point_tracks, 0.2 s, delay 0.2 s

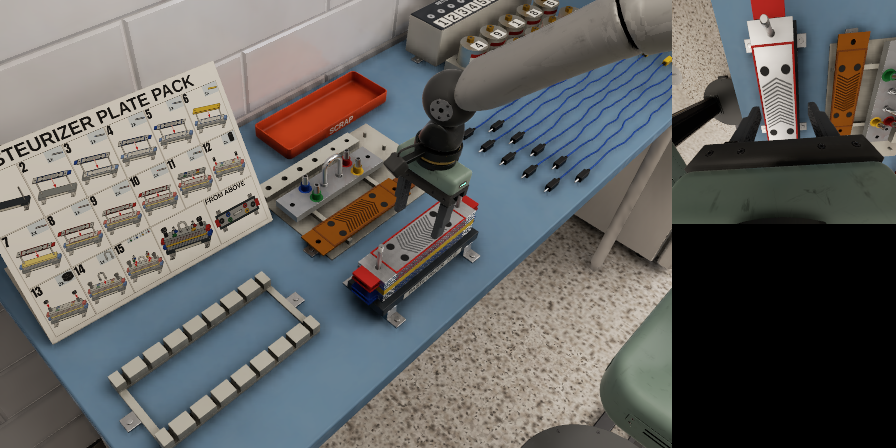R 133 -11 1022, -10 72 69, -70 -55 46, 68. Base. Camera 1724, 4 -68 -73
0: (433.9, 156.9, 0.939)
1: (439.4, 230.9, 1.002)
2: (397.8, 201.3, 1.042)
base: (0.000, 0.000, 0.000)

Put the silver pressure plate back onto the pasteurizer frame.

0: (388.8, 104.0, 0.965)
1: (398.7, 178.2, 1.031)
2: (359.8, 151.5, 1.071)
